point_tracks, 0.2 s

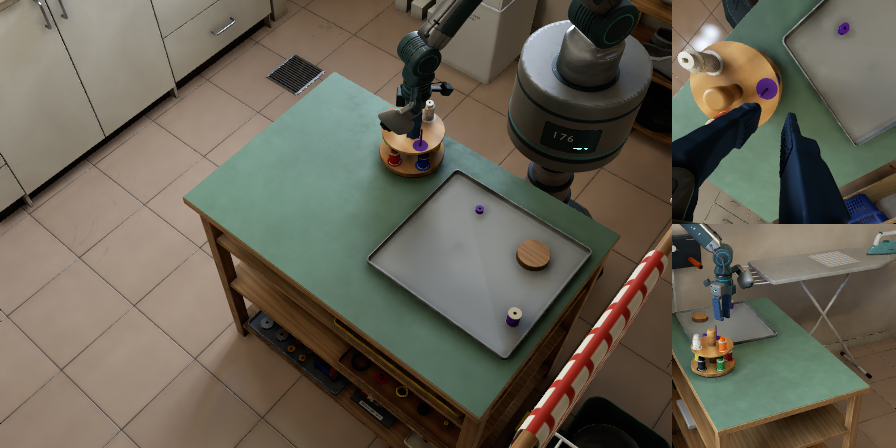R 190 -225 1770, 4 58 82, -12 81 -57, 30. Base. Camera 2331, -4 -58 -81
0: (415.0, 95.8, 1.672)
1: (413.1, 123.6, 1.784)
2: (411.9, 138.7, 1.756)
base: (0.000, 0.000, 0.000)

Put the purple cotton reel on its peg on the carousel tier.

0: (426.0, 113.6, 1.650)
1: (424.0, 140.1, 1.762)
2: (422.5, 156.6, 1.732)
